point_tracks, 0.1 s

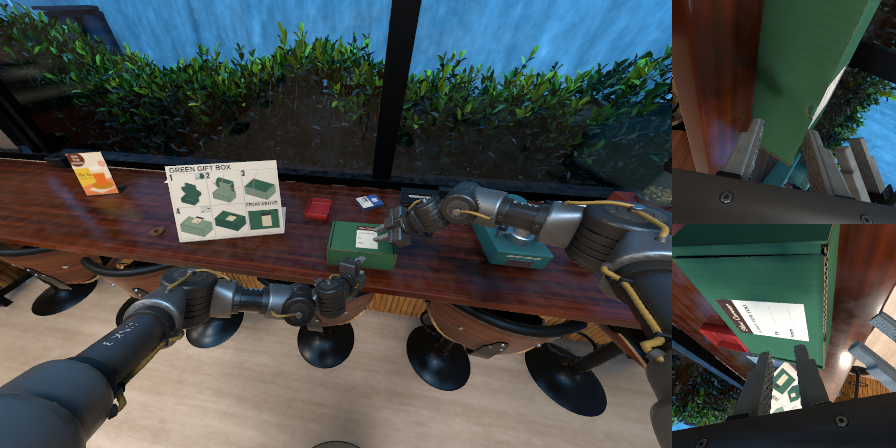R 138 36 739, -53 29 80, -13 90 -41, 22. L 81 138 730, 45 -21 87, 5 -96 -26, 40. Base. Head 0 40. Camera 650, 0 -76 -64
0: (404.9, 223.3, 0.643)
1: (377.0, 228.0, 0.748)
2: (376.4, 239.7, 0.731)
10: (344.6, 281.3, 0.626)
11: (360.7, 256.8, 0.723)
12: (359.2, 273.5, 0.738)
base: (0.000, 0.000, 0.000)
head: (0.000, 0.699)

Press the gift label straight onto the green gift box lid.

0: (421.7, 214.8, 0.610)
1: (390.2, 216.5, 0.722)
2: (389.7, 238.1, 0.691)
10: (328.9, 277.0, 0.605)
11: (348.0, 250.8, 0.699)
12: (346.4, 271.5, 0.718)
